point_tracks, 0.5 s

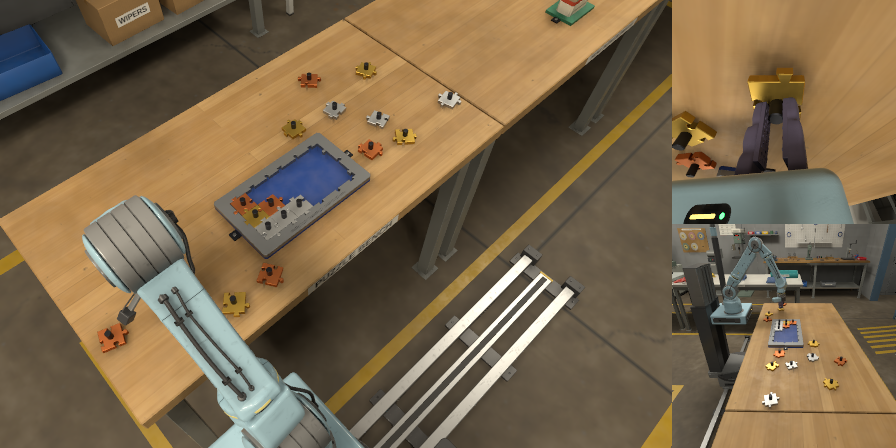R -363 156 1119, 0 55 84, -97 -20 13, 13. Base. Camera 1060, 1 -55 -84
0: (149.2, 269.0, 1.019)
1: (172.9, 297.2, 1.117)
2: (158.5, 293.8, 1.121)
base: (0.000, 0.000, 0.000)

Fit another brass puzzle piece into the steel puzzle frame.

0: (167.1, 233.1, 1.000)
1: (185.8, 265.6, 1.098)
2: (178.5, 261.1, 1.104)
